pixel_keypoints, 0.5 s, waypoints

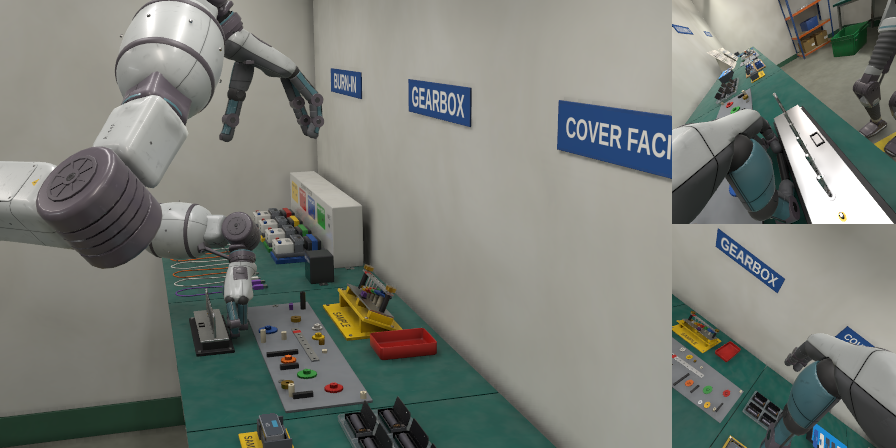R -112 -159 1408, 2 97 22, 94 -10 32, 119, tips 21 -14 152, 30 130 154, 6 130 155. L -244 261 2002, -6 98 20, -21 -21 96, 30, tips 24 -23 135, 25 -93 136, 9 -54 93. Base. Camera 691, -2 -98 -22

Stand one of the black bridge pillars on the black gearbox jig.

R430249500392361500472354500 L399589500396657499398667502t500495498i501504498m500500500 B500500500
